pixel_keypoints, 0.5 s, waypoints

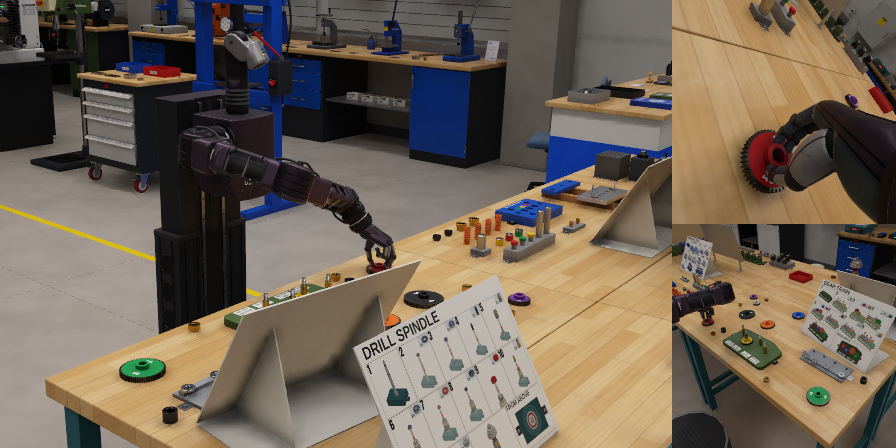R 119 108 2372, -1 96 29, 100 4 -7, 21, tips 13 20 104, 20 55 105, 5 54 105, -8 34 53, -18 33 48. Base. Camera 1671, 2 -96 -29

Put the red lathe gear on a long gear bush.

R544490499538552499547553499t501516496i499491497m500492497r500500495l500500496 B500500500
